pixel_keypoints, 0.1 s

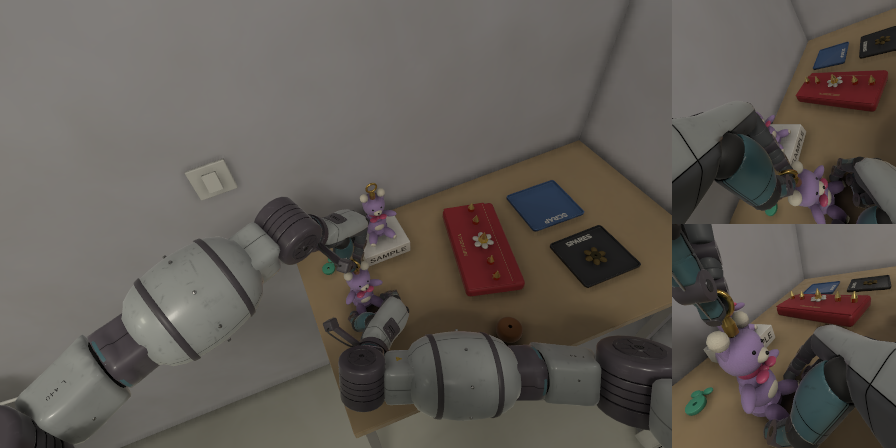R 80 192 945, -24 1 97, 84 -49 21, 39, tips 23 18 153, 22 99 155, 9 55 79. L 37 76 859, 15 63 76, -52 70 -48, 0, tips 22 -46 152, 26 -62 154, 9 -54 89. Base. Camera 872, -16 -63 -76

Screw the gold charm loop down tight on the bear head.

R552638502526629503541614500t501522496i502478497m500500500 L508498501513557503520548499t500493498i501509497m500500496 B500500500
